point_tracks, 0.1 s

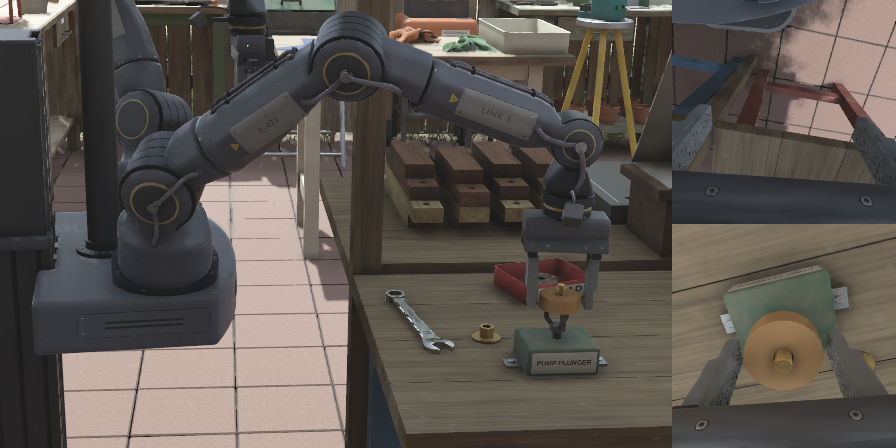R 307 102 1509, -2 96 29, -100 -3 4, 66. L -157 -216 1950, -2 96 29, -20 -29 94, 110. Base. Camera 629, 2 -96 -29
0: (565.7, 213.7, 1.474)
1: (590.2, 298.6, 1.508)
2: (527.4, 296.6, 1.511)
10: (246.5, 32.7, 1.915)
11: (242.2, 94.2, 2.011)
12: (251.3, 107.9, 1.889)
base: (0.000, 0.000, 0.000)

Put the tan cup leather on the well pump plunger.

0: (565.5, 214.0, 1.474)
1: (592.8, 298.9, 1.508)
2: (524.7, 296.9, 1.511)
10: (246.4, 32.5, 1.915)
11: (242.2, 94.1, 2.011)
12: (251.2, 107.8, 1.889)
